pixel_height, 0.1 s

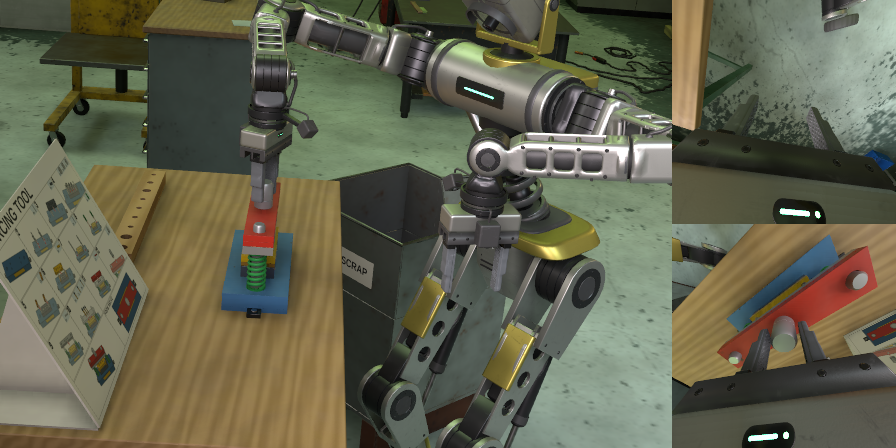R -75 667 1729, 0 100 0, -37 0 -93, 39. L 258 692 1468, 0 100 0, 98 0 22, 68. Base. Camera 833, 3 38 92, 100 -7 0

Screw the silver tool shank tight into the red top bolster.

R263190167500500500482 L470281142500500500500 B500500500
